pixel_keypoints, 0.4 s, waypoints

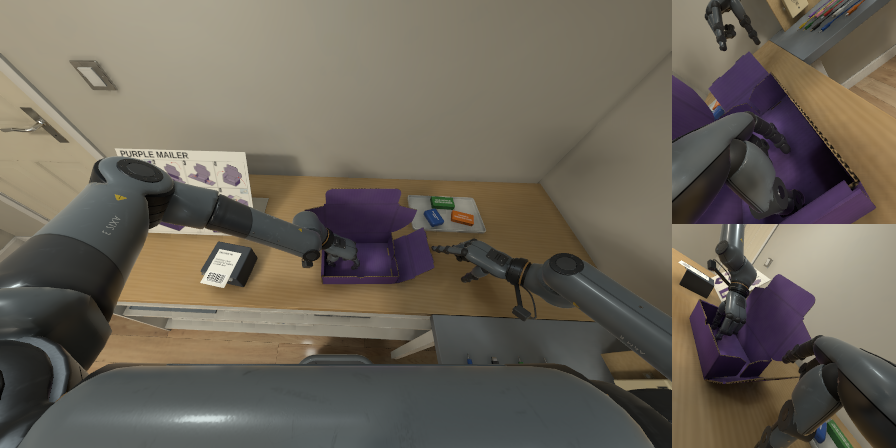R 325 108 630, -29 28 91, -62 -79 5, 71, tips 17 -13 122, 29 106 124, 6 44 75, -13 40 67. L 27 135 751, 1 58 82, -100 0 1, 32, tips 17 -13 123, 26 -79 125, 6 -44 75, -13 -40 66. Base. Head 0 55. Camera 710, 0 -58 -82

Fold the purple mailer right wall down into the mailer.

R649549566620572555604544552t500514502i498481501m500500500r500500499 L508535513500560511513560511t500496500i500496500m500500500r500500500 B500500500
